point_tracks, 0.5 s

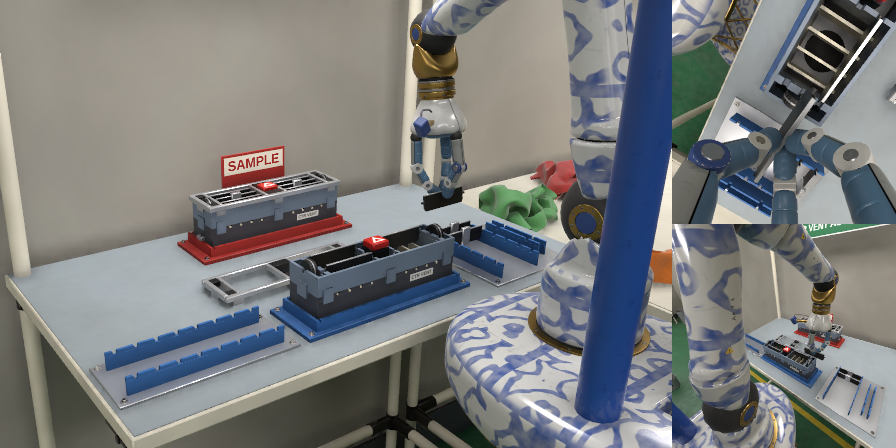R 176 -59 1256, 9 97 24, -59 -14 79, 3, tips 0 -10 147, 7 5 147, -7 5 147. Base. Camera 563, 2 -93 -37
0: (437.0, 114.9, 1.228)
1: (445.9, 188.2, 1.247)
2: (436.3, 186.8, 1.265)
3: (0.000, -0.010, 0.147)
4: (0.007, 0.005, 0.147)
5: (-0.007, 0.005, 0.147)
base: (0.000, 0.000, 0.000)

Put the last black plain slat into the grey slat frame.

0: (407.1, 138.1, 1.189)
1: (419.3, 213.5, 1.202)
2: (410.8, 212.7, 1.218)
3: (0.000, -0.006, 0.145)
4: (0.004, 0.002, 0.145)
5: (-0.004, 0.002, 0.145)
